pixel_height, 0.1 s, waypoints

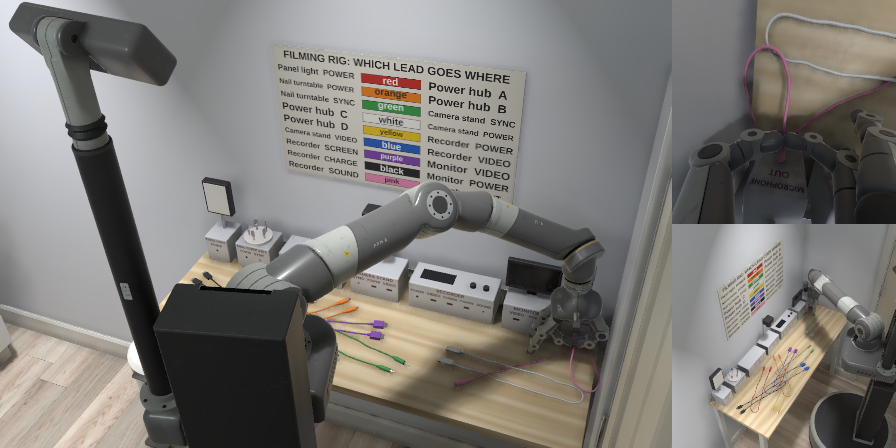R 496 1270 1206, 7 100 -6, -95 9 31, 0, tips 0 -13 159, 30 95 177, 0 8 161, -30 95 177. Base. Camera 1312, -3 59 81, 100 6 0

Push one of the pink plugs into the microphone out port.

R572339044501499499500t500509494i500500500m500485491r500500500 B500500500
